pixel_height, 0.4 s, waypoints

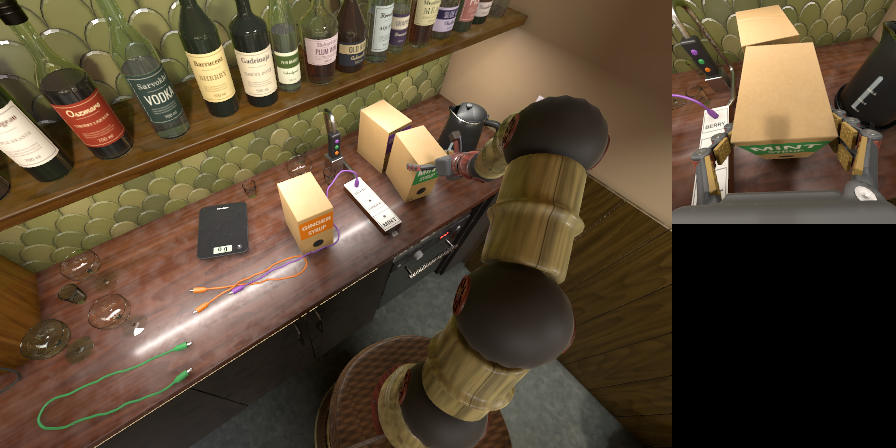R 307 751 765, -29 64 71, 93 1 37, 113. Base. Camera 920, 0 83 56, 100 0 0

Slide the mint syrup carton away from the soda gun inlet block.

R429163168498513498494 B500500500
